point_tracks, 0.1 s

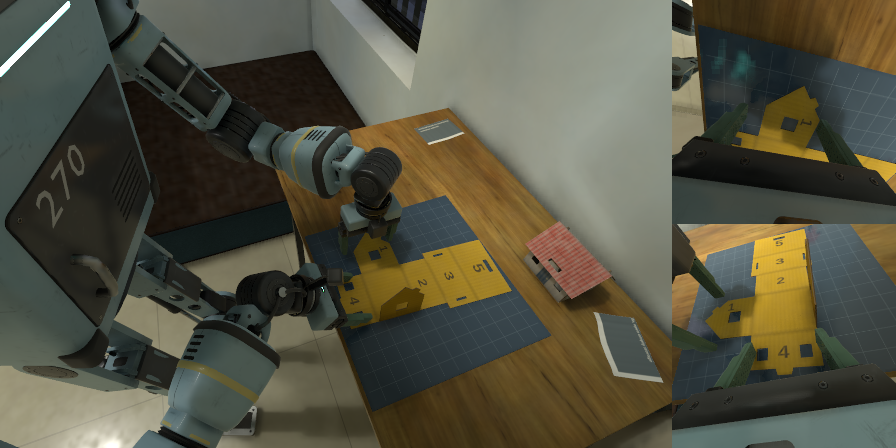R 37 144 684, 71 16 69, 37 74 -56, 83. L 67 39 763, -1 60 80, 94 -27 21, 96. Base. Camera 1416, 1 -61 -79
0: (307.5, 294.5, 0.602)
1: (343.8, 274.4, 0.713)
2: (365.0, 319.3, 0.655)
10: (370.7, 205.9, 0.667)
11: (389.7, 233.3, 0.775)
12: (340.8, 248.0, 0.751)
base: (0.000, 0.000, 0.000)

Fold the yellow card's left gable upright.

0: (307.0, 292.6, 0.603)
1: (343.4, 272.8, 0.714)
2: (364.5, 317.6, 0.656)
10: (372.3, 205.5, 0.667)
11: (391.2, 233.3, 0.775)
12: (342.1, 247.3, 0.752)
